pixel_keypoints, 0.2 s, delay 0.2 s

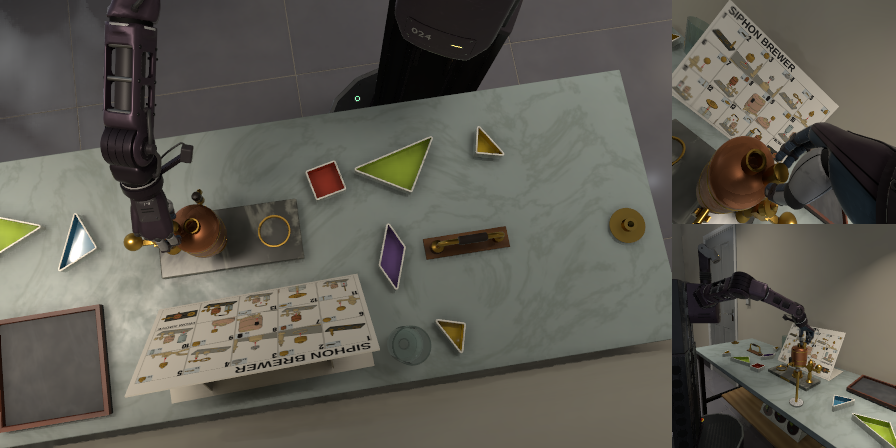R -288 6 1055, 0 17 99, 12 98 -17, 28, tips 13 19 105, 20 59 105, 5 59 105, -8 34 55, -19 34 48. Base. Camera 1266, 0 -18 -98

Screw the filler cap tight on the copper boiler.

R316484500328492498345515501t500500500i500500500m501500500r500500501l501500501 B500500500
